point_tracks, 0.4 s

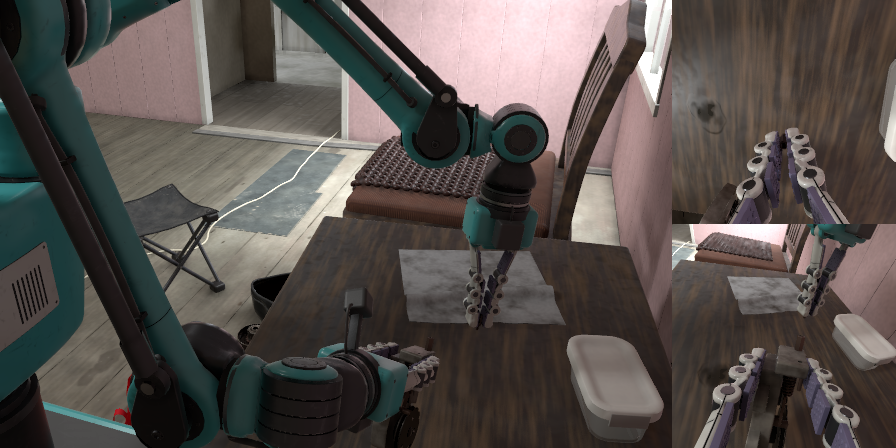R 85 164 758, 45 5 89, 86 22 -45, 40. L 201 123 883, -10 92 37, 99 6 10, 7. Camera 1117, 0 -90 -45
0: (365.0, 377.0, 0.651)
1: (383.6, 352.3, 0.772)
2: (429.7, 368.4, 0.744)
10: (496.0, 232.3, 0.838)
11: (488.8, 311.7, 0.884)
12: (470.2, 310.8, 0.882)

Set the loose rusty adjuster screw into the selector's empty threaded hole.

0: (364.8, 376.5, 0.651)
1: (387.1, 353.1, 0.769)
2: (425.9, 366.6, 0.746)
10: (483.8, 190.9, 0.780)
11: (464.9, 282.4, 0.809)
12: (454.0, 282.4, 0.798)
